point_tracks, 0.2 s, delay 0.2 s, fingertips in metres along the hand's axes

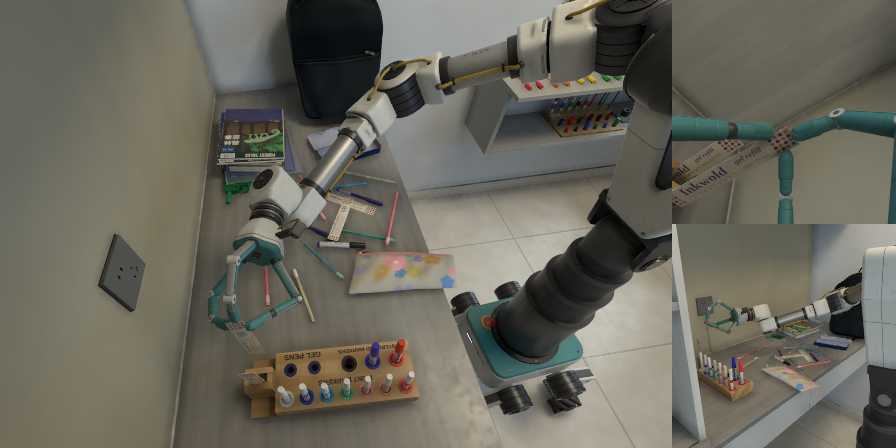R -144 163 475, -9 78 -62, -88 -35 -31, 22, tips 0 -17 167, 13 8 166, -16 11 168. Base. Camera 697, -3 -61 -79
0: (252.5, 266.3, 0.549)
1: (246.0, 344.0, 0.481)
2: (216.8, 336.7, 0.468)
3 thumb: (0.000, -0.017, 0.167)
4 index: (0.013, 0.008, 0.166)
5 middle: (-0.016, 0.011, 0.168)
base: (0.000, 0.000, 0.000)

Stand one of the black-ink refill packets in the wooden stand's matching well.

0: (253.1, 270.3, 0.546)
1: (240.8, 347.8, 0.476)
2: (221.7, 343.0, 0.468)
3 thumb: (0.000, -0.014, 0.166)
4 index: (0.013, 0.007, 0.166)
5 middle: (-0.012, 0.006, 0.166)
